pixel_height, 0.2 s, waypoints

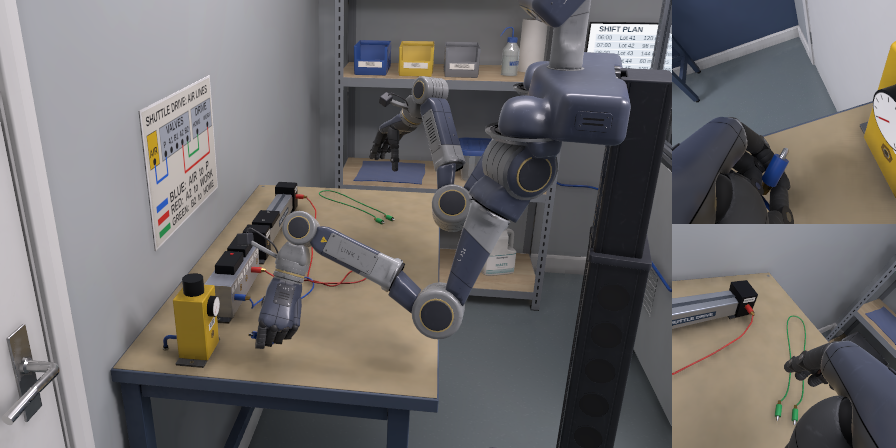R 128 498 1648, -19 98 -8, -41 0 91, 96, tips 15 -12 123, 21 106 124, 4 106 125, -13 107 122, -28 104 102. L -148 695 1079, -32 93 18, 2 -18 98, 0, tips 14 -43 105, 19 -51 107, 7 -46 60, -10 -44 54, -22 -43 49. Base. Camera 725, 0 38 92, 100 0 0

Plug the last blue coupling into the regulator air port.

R383160228 L259342030500500500501t504494496i503505496m500499498r500499499l499499499 B500500500
